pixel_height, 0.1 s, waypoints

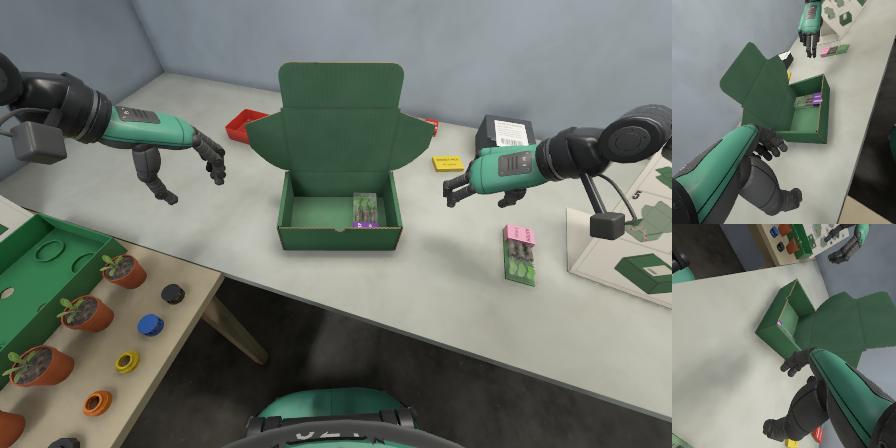R 262 375 333, 18 92 35, -97 11 20, 72, tips 15 3 124, 23 90 126, 6 90 126, -10 40 66, -22 39 60. L -217 305 298, 0 100 0, -79 0 -61, 56, tips 15 -11 124, 21 -83 125, 4 -83 125, -12 -83 121, -28 -86 109. Base. Head -3 46. Camera 503, 1 80 60, 100 -1 0

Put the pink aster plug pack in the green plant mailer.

R523209108507505500501t500500500i500499500m500500500r500500500l500500500 L193186198500500500499t500499501i500501501m500501500r500500500 B500500500 E496499
